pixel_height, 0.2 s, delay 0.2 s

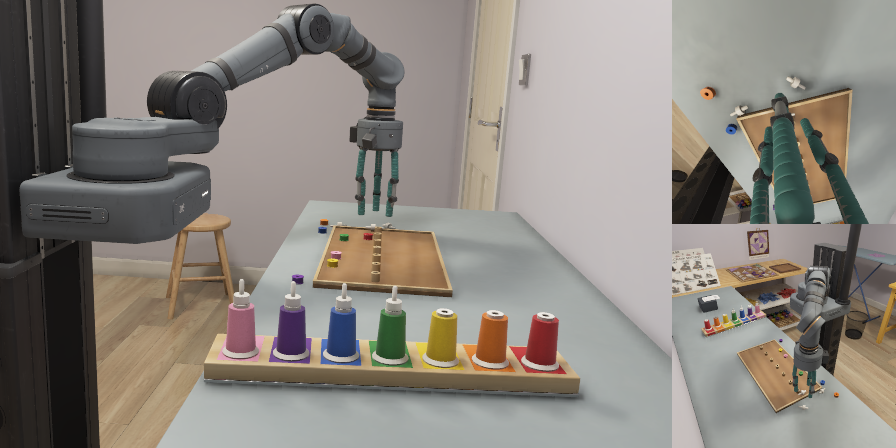R 103 275 1408, 0 100 0, 91 0 42, 56. Base. Camera 335, 1 22 98, 100 -5 0

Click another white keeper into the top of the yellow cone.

R375210053501500500500 B500500500
